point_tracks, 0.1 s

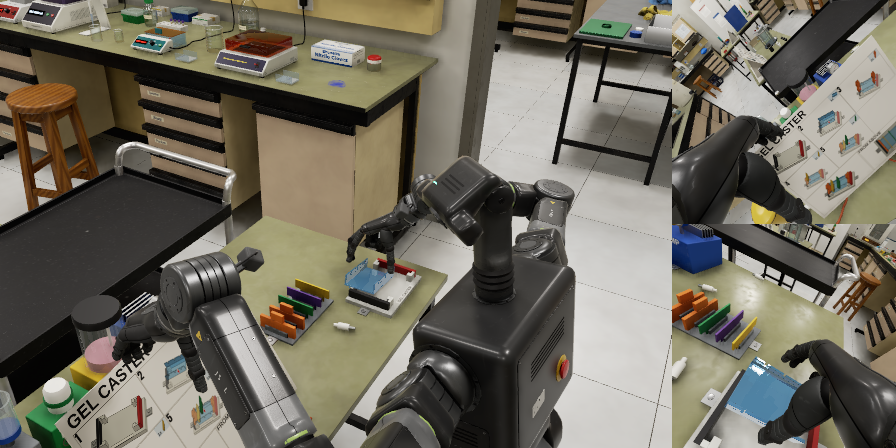R 84 92 1553, -14 95 29, -88 -26 40, 91, tips 15 -6 124, 24 100 126, 6 100 126, -10 40 66, -21 39 60. L -229 196 895, -1 85 53, 80 32 -50, 96, tips 15 12 123, 21 -106 124, 4 -106 125, -13 -107 122, -28 -104 102. Base. Camera 975, 1 -85 -53
0: (377.7, 214.0, 1.518)
1: (390.8, 267.8, 1.530)
2: (349.2, 255.0, 1.575)
3: (0.015, -0.006, 0.124)
4: (0.024, 0.100, 0.126)
5: (0.006, 0.100, 0.126)
6: (-0.010, 0.040, 0.066)
7: (-0.021, 0.039, 0.060)
10: (158.1, 296.0, 0.831)
11: (199.1, 382.8, 0.865)
12: (142.8, 346.7, 0.924)
13: (0.015, 0.012, 0.123)
14: (0.021, -0.106, 0.124)
15: (0.004, -0.106, 0.125)
16: (-0.013, -0.107, 0.122)
17: (-0.028, -0.104, 0.102)
base: (0.000, 0.000, 0.000)

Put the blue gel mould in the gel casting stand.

0: (377.6, 214.6, 1.519)
1: (390.6, 268.4, 1.531)
2: (349.2, 255.5, 1.576)
3: (0.015, -0.005, 0.124)
4: (0.024, 0.099, 0.126)
5: (0.006, 0.100, 0.125)
7: (-0.021, 0.039, 0.059)
